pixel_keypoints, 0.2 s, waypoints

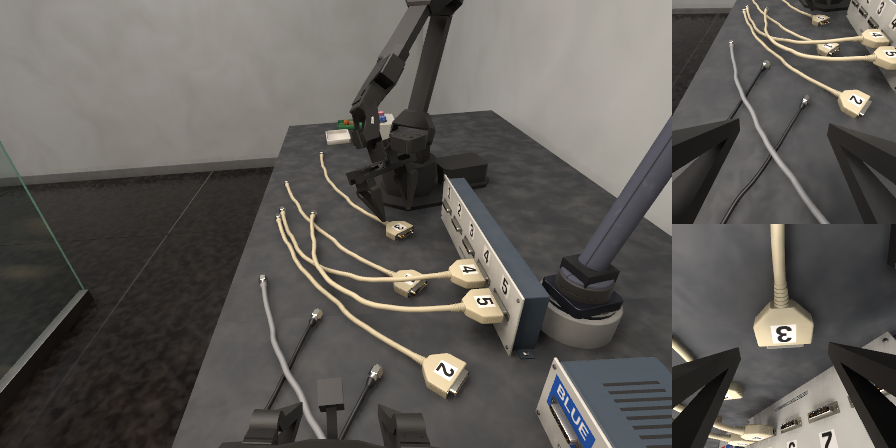R 119 -28 726, 33 93 17, 80 -36 48, 66. L 3 164 309, 4 9 100, 100 0 -4, 66. Camera 414, -8 -85 -52

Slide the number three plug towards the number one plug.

R542402506545500506575477506
